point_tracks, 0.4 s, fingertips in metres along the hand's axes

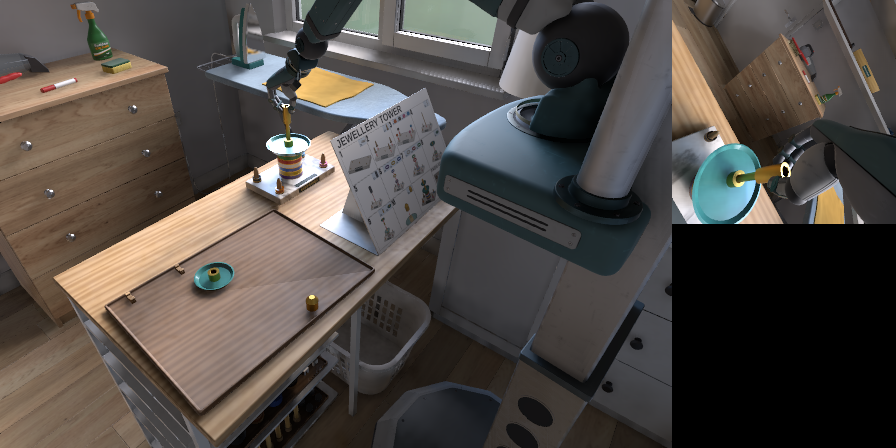R -137 -319 1203, 12 61 79, -88 -31 37, 13, tips 15 33 124, 24 62 125, 6 60 125. Base. Camera 1534, 0 -79 -61
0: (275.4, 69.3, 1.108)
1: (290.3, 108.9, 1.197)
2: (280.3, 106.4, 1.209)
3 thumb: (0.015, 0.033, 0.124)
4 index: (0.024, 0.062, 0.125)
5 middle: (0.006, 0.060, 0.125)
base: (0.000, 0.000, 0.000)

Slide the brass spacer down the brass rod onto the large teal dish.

0: (277.0, 88.1, 1.137)
1: (289.4, 124.8, 1.228)
2: (283.5, 123.2, 1.236)
3 thumb: (0.016, 0.047, 0.119)
4 index: (0.022, 0.054, 0.122)
5 middle: (0.006, 0.053, 0.122)
